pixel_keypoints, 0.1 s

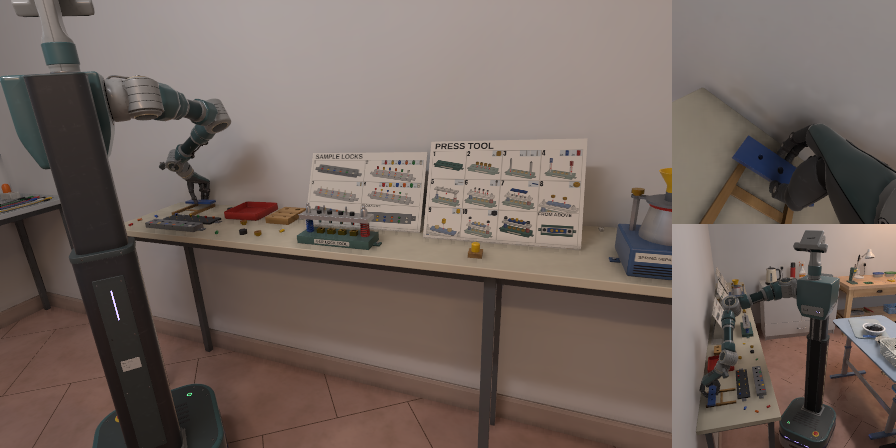R -605 -108 1819, 8 95 32, 42 -32 85, 32, tips 15 23 124, 23 70 125, 6 70 125, -10 42 56, -22 42 51. Base. Camera 457, -8 -95 -31

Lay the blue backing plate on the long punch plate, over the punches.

R354407483357449486362446481t503532488i498482495m500484494r500500500l501500500 B500500500
